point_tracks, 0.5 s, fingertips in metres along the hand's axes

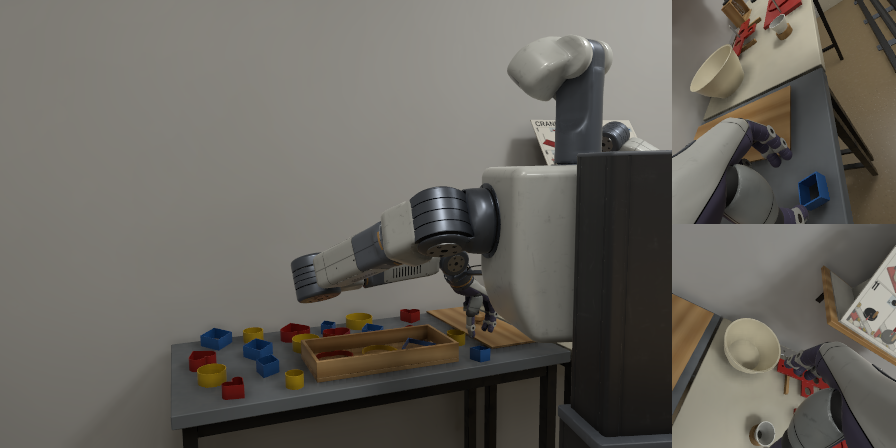R 657 -26 1367, 3 99 11, -6 -11 99, 96, tips 15 -12 123, 21 106 124, 4 106 125, -13 107 122, -28 104 102. L 356 260 1251, 2 99 11, -76 9 -64, 50, tips 15 -15 124, 24 -79 125, 6 -79 125, -10 -40 66, -21 -39 60. Base. Camera 1281, -3 -99 -11
0: (579.3, 168.7, 1.354)
1: (590.1, 215.3, 1.309)
2: (567.1, 211.5, 1.424)
3 thumb: (0.015, -0.012, 0.123)
4 index: (0.021, 0.106, 0.124)
5 middle: (0.004, 0.106, 0.125)
6 ring: (-0.013, 0.107, 0.122)
7 little: (-0.028, 0.104, 0.102)
10: (479.3, 280.7, 1.237)
11: (470.7, 331.4, 1.228)
12: (486.9, 325.1, 1.273)
13 thumb: (0.015, -0.015, 0.124)
14 index: (0.024, -0.079, 0.125)
15 middle: (0.006, -0.079, 0.125)
16 ring: (-0.010, -0.040, 0.066)
17 little: (-0.021, -0.039, 0.060)
base: (0.000, 0.000, 0.000)

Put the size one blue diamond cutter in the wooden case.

0: (579.3, 168.8, 1.354)
1: (590.1, 215.4, 1.309)
2: (567.1, 211.6, 1.424)
10: (479.8, 283.6, 1.237)
11: (471.4, 334.4, 1.228)
12: (487.5, 328.3, 1.271)
13 thumb: (0.015, -0.017, 0.124)
14 index: (0.024, -0.076, 0.125)
15 middle: (0.006, -0.077, 0.125)
